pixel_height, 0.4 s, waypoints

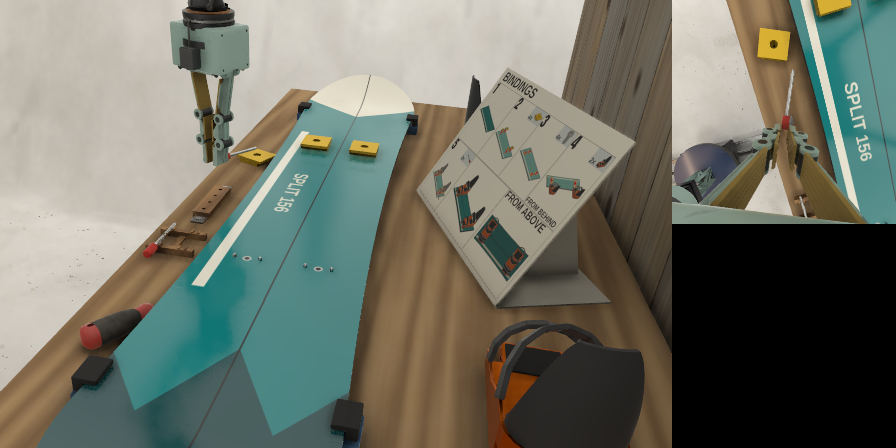R -205 434 1126, 2 100 1, 83 -1 -56, 12. Base. Camera 483, 3 46 89, 100 -7 0

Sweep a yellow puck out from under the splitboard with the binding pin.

R227147052518534464488 B500500500
